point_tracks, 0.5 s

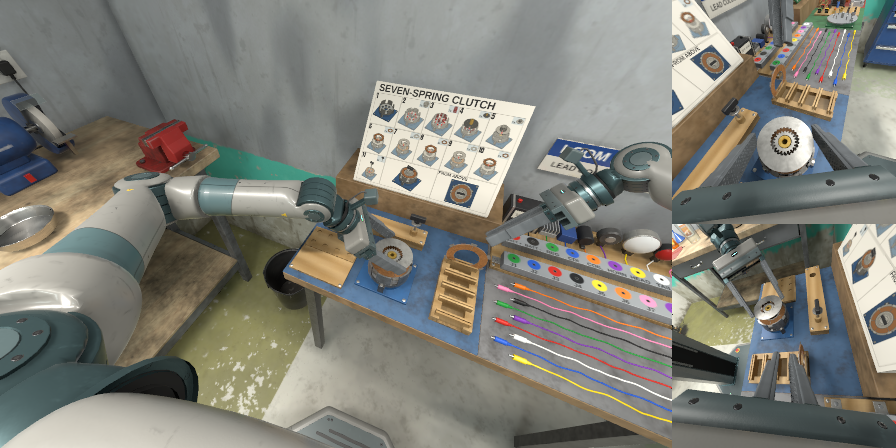R 363 31 604, -65 50 57, 47 -33 82, 18. L 144 68 654, 70 44 56, 8 73 -68, 100. Base. Camera 633, 0 -68 -74
0: (551.1, 209.0, 0.535)
1: (492.8, 239.7, 0.588)
2: (492.3, 233.5, 0.619)
10: (361.8, 229.6, 0.587)
11: (398.8, 270.6, 0.613)
12: (387.5, 232.0, 0.695)
base: (0.000, 0.000, 0.000)

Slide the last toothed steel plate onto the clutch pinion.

0: (549.5, 223.4, 0.541)
1: (494.7, 250.3, 0.623)
2: (495.5, 239.1, 0.646)
10: (361.7, 229.5, 0.587)
11: (398.3, 269.0, 0.616)
12: (387.8, 233.1, 0.692)
